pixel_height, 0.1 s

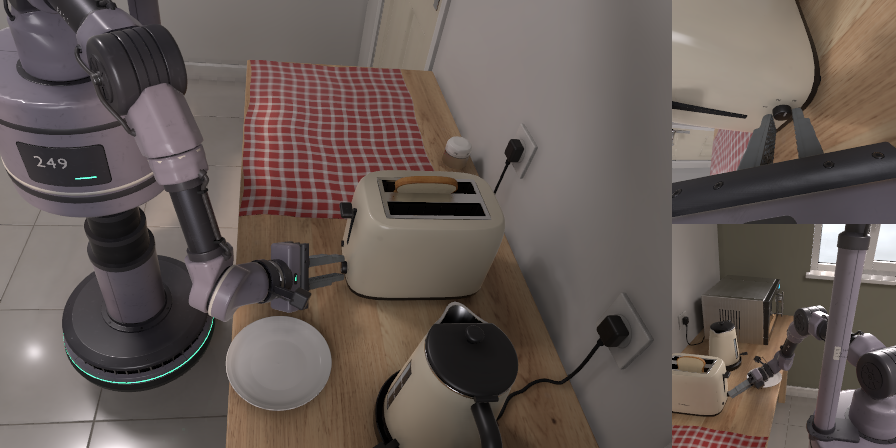R 85 725 608, 70 42 57, 8 76 -65, 23. Camera 764, 8 71 70, 99 -12 0

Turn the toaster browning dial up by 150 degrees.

R335267040500501500515
